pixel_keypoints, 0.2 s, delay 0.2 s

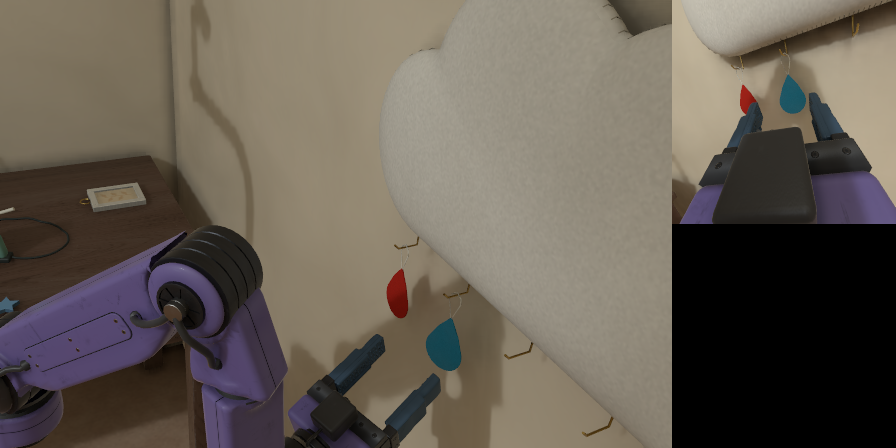R 71 156 706, 70 -58 42, 70 43 -57, 68. Camera 847, 8 -85 -51

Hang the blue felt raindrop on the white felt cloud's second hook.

R454862491505711492566781491
